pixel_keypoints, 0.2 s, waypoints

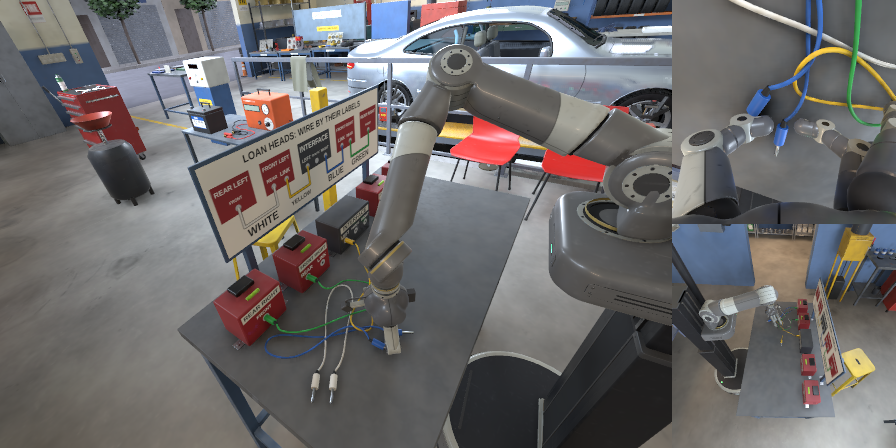R 129 271 758, 12 76 63, -8 -63 77, 25, tips 0 -25 159, 30 125 157, 0 23 160, -30 125 157. Base. Camera 679, -8 -81 -58

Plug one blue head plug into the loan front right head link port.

R544619502548674501543646507t500499501i500500500m500500500r500500500 B500500500
